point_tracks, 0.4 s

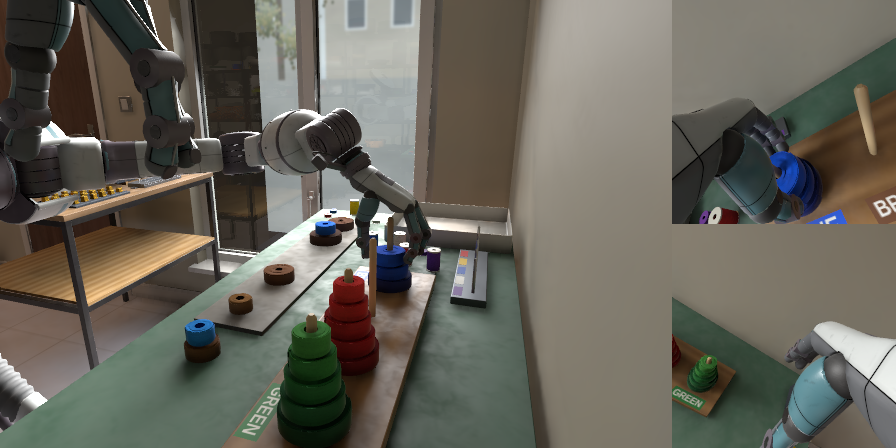R -174 -59 311, 1 96 29, 94 9 -32, 119, tips 21 -14 152, 30 130 154, 6 130 155. L 105 54 855, 2 96 29, -96 -6 27, 64, tips 21 -14 153, 30 -96 154, 5 -99 154. Base. Camera 1246, -1 -96 -29
0: (58.8, -50.9, 0.276)
1: (22.8, 138.1, 0.334)
2: (171.6, 143.1, 0.289)
3: (0.021, -0.014, 0.152)
4: (0.030, 0.130, 0.154)
5: (0.006, 0.130, 0.155)
10: (389.6, 190.8, 0.820)
11: (367.4, 249.0, 0.866)
12: (409.9, 252.4, 0.843)
13: (0.021, -0.014, 0.153)
14: (0.030, -0.096, 0.154)
15: (0.005, -0.099, 0.154)
base: (0.000, 0.000, 0.000)

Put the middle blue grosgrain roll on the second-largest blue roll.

0: (58.6, -51.0, 0.276)
1: (22.7, 138.0, 0.334)
2: (171.4, 143.0, 0.289)
10: (388.2, 172.0, 0.816)
11: (361.4, 231.2, 0.864)
12: (413.4, 234.7, 0.837)
13: (0.022, -0.004, 0.153)
14: (0.030, -0.109, 0.154)
15: (0.005, -0.109, 0.154)
